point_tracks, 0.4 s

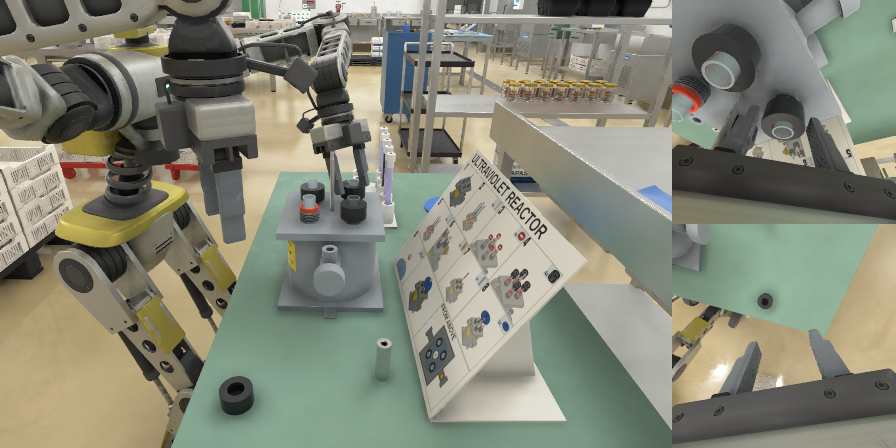R -113 -9 439, -1 89 46, 47 41 -78, 58. L 31 -78 860, 22 95 20, 75 -30 59, 57. Base. Camera 523, 1 -89 -45
0: (207.6, 91.6, 0.384)
1: (212.9, 200.2, 0.469)
2: (234.0, 230.5, 0.408)
10: (337.3, 122.4, 0.837)
11: (364.7, 178.7, 0.883)
12: (336.1, 188.2, 0.838)
base: (0.000, 0.000, 0.000)

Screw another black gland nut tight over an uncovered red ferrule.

0: (207.7, 91.4, 0.384)
1: (213.0, 200.0, 0.469)
2: (234.1, 230.3, 0.408)
10: (346.7, 121.2, 0.845)
11: (360.7, 182.3, 0.866)
12: (342.8, 184.1, 0.857)
